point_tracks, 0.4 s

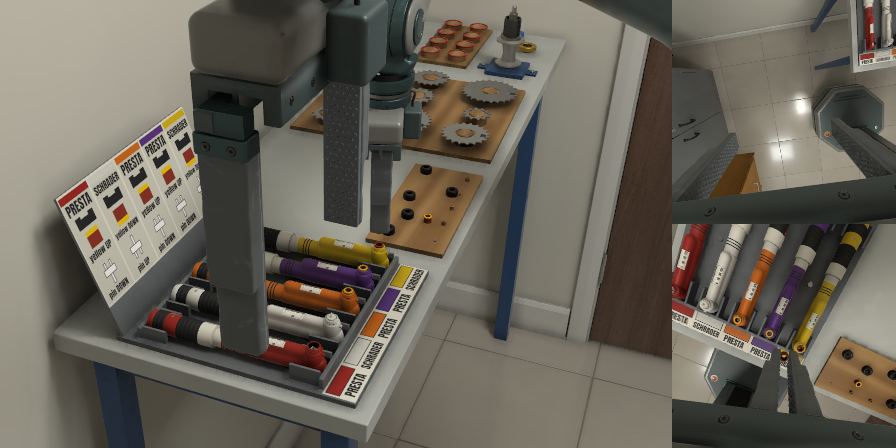R 57 -7 1116, 0 85 53, 9 -53 84, 11. L -22 22 515, 0 85 53, 38 -49 79, 128. Base. Camera 1542, 1 -85 -53
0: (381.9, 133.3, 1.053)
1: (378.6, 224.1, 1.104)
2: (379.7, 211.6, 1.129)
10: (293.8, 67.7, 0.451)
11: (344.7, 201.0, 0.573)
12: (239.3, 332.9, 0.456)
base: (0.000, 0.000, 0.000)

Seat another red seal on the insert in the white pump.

0: (344.8, 172.2, 0.971)
1: (340.8, 266.0, 1.026)
2: (346.0, 256.8, 1.042)
10: (294.0, 68.1, 0.451)
11: (344.7, 201.3, 0.573)
12: (239.2, 333.3, 0.456)
